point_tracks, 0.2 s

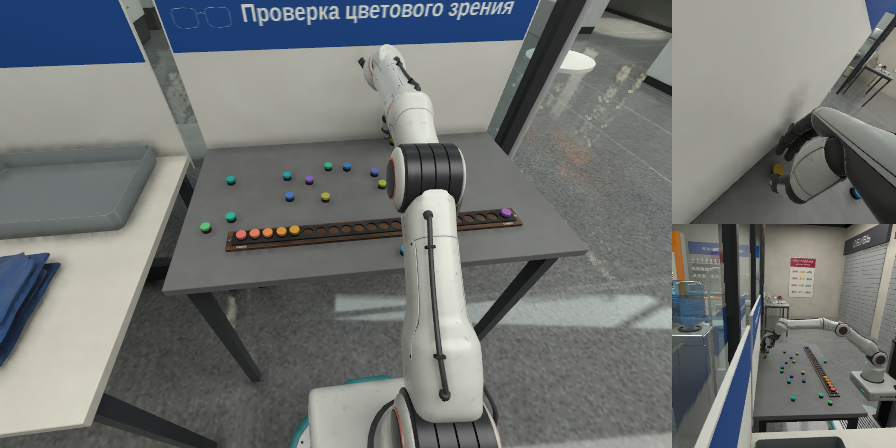R 197 -310 986, -11 50 86, 89 -34 32, 34, tips 22 39 177, 34 94 178, 9 94 178, -14 57 94, -31 55 85. Base. Camera 564, 0 -68 -74
0: (405.3, 99.7, 0.883)
1: (387.2, 132.5, 0.978)
2: (400.4, 128.6, 0.995)
3: (0.022, 0.039, 0.177)
4: (0.034, 0.094, 0.178)
5: (0.009, 0.094, 0.178)
6: (-0.014, 0.057, 0.094)
7: (-0.031, 0.055, 0.085)
base: (0.000, 0.000, 0.000)

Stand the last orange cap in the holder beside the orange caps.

0: (405.1, 102.8, 0.889)
1: (387.1, 135.1, 0.984)
2: (400.3, 131.2, 1.001)
7: (-0.030, 0.056, 0.084)
